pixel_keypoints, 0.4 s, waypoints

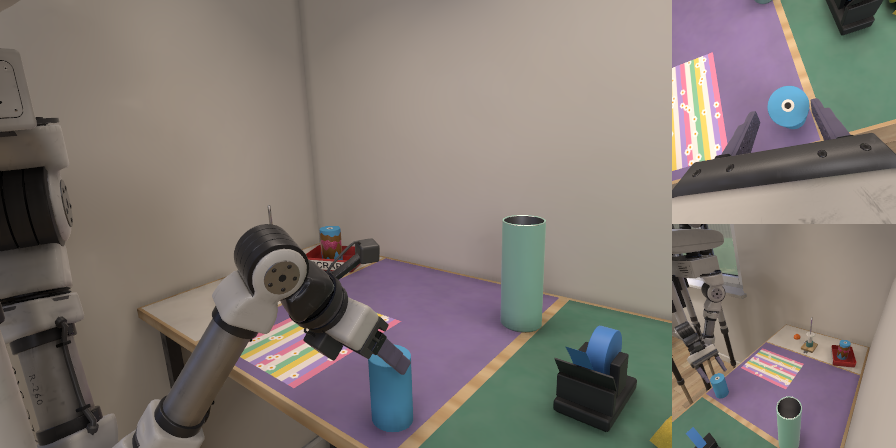R 56 171 610, 56 59 59, 64 15 -76, 72. Base. Camera 1232, -7 -96 -25

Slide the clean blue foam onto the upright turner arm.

R506694547534728537580772536 B500500500
